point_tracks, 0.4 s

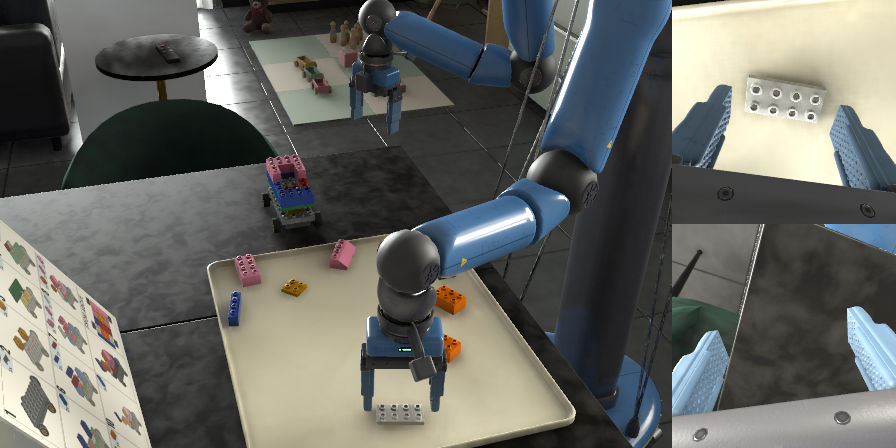R 82 -223 1668, 0 84 54, 70 38 -60, 94. L 87 233 1041, 1 85 53, -100 0 2, 78. Base. Camera 1542, -1 -85 -53
0: (375.1, 65.8, 1.603)
1: (354.4, 111.1, 1.702)
2: (393.2, 127.3, 1.633)
10: (403.6, 327.5, 0.977)
11: (363.5, 396.6, 1.042)
12: (437.0, 397.1, 1.040)
base: (0.000, 0.000, 0.000)

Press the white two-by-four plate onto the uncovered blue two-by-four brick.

0: (375.0, 65.8, 1.603)
1: (354.3, 111.1, 1.702)
2: (393.2, 127.3, 1.634)
10: (402.8, 339.8, 0.987)
11: (377.9, 407.6, 1.052)
12: (421.0, 407.9, 1.050)
